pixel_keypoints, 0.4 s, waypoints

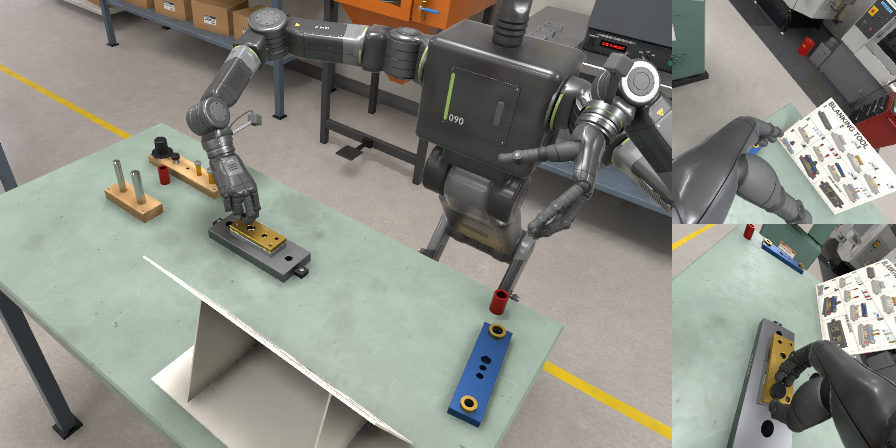R -204 -24 1193, -5 77 63, 60 53 -60, 24, tips 15 27 124, 24 66 126, 6 66 125, -10 40 66, -22 39 59. L 271 -47 784, -90 36 24, -23 -87 43, 96, tips 15 12 123, 21 -106 124, 4 -106 125, -13 -107 122, -28 -104 102. Base. Camera 816, 5 -77 -63

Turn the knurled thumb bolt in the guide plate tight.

R406415500397481489420484510t500499500i500500500m500500500r500500499l500500500 L766405499 B500500500
